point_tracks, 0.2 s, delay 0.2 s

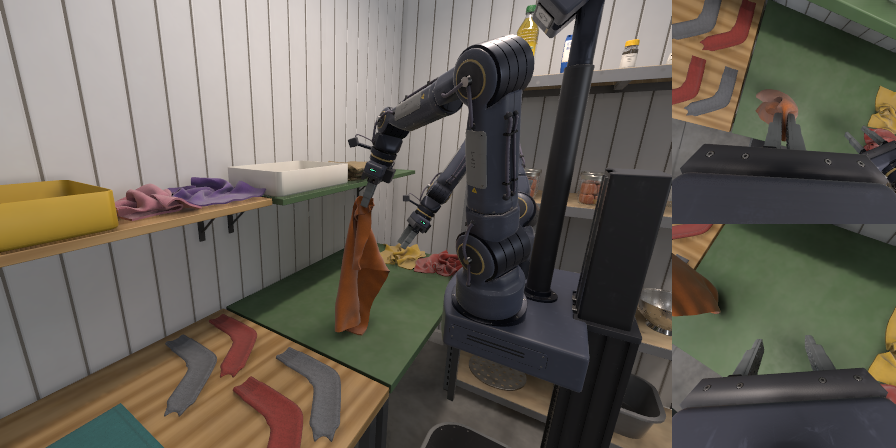R 248 71 1192, -54 82 20, 3 -22 98, 59. L 85 -63 905, -28 85 44, 39 -32 86, 6. Base. Camera 585, 1 -96 -27
0: (420.9, 215.5, 1.168)
1: (403.7, 245.0, 1.153)
2: (399.9, 239.2, 1.230)
10: (379.5, 160.8, 0.852)
11: (366.4, 199.5, 0.916)
12: (363.6, 201.9, 0.894)
base: (0.000, 0.000, 0.000)

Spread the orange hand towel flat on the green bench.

0: (420.8, 214.5, 1.175)
1: (405.6, 244.2, 1.148)
2: (398.8, 238.9, 1.225)
10: (378.7, 153.7, 0.857)
11: (365.0, 192.8, 0.919)
12: (364.2, 195.7, 0.895)
